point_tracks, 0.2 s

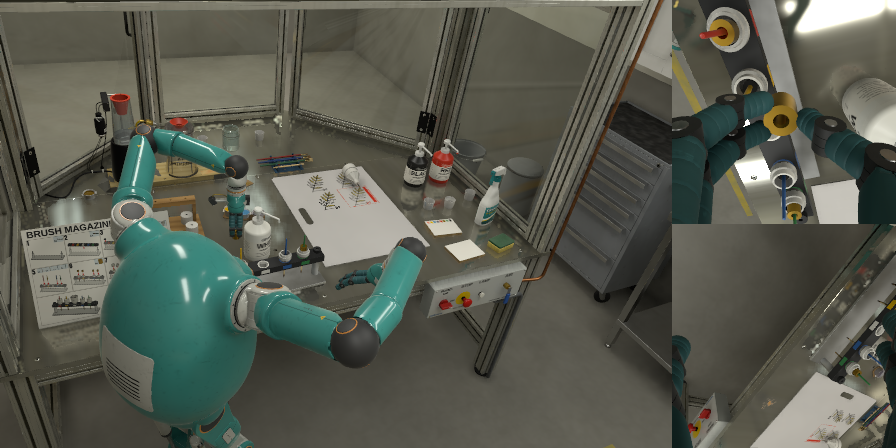R 74 195 1442, -41 55 73, -81 -59 -1, 126, tips 0 -75 146, 12 74 147, -12 74 147. L -322 20 1793, -11 80 58, -14 -59 79, 15, tips 0 17 146, 12 -15 146, -12 -16 147. Base. Camera 1334, 11 -81 -58
0: (385.7, 275.9, 1.355)
1: (386.5, 314.9, 1.443)
2: (340.8, 281.9, 1.442)
3: (0.000, -0.075, 0.146)
4: (0.012, 0.074, 0.147)
5: (-0.012, 0.074, 0.147)
10: (235.1, 198.1, 1.723)
11: (235.0, 225.8, 1.807)
12: (234.9, 232.4, 1.779)
13: (0.000, 0.017, 0.146)
14: (0.012, -0.015, 0.146)
15: (-0.012, -0.016, 0.147)
base: (0.000, 0.000, 0.000)

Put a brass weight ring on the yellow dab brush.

0: (385.6, 276.0, 1.355)
1: (386.4, 315.0, 1.443)
2: (340.7, 281.9, 1.442)
10: (243.0, 199.9, 1.707)
11: (242.5, 228.0, 1.790)
12: (242.5, 234.3, 1.764)
13: (0.000, 0.015, 0.145)
15: (-0.012, -0.014, 0.146)
